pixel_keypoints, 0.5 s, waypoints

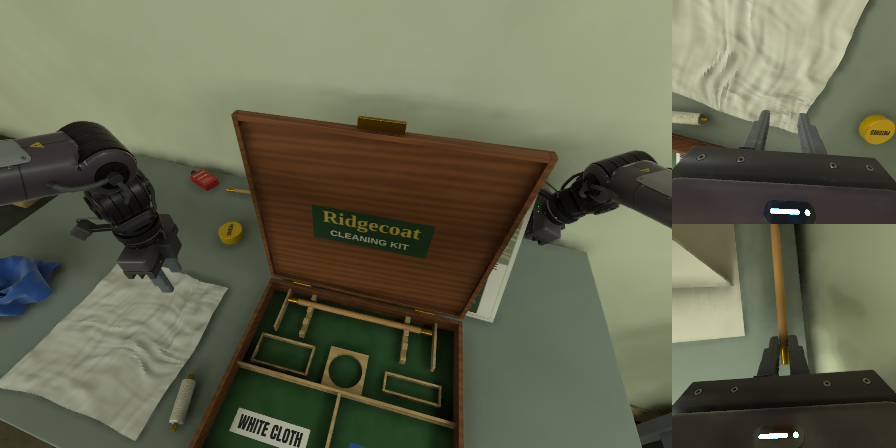R 415 21 773, -35 38 85, 33 -81 49, 11. L -323 103 620, 0 70 72, 0 -72 70, 36. Base. Head 0 46. Camera 620, 0 -69 -72

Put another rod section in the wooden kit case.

R732472449681511457682498453 L309516500340560500330596500 B500500500 E499500
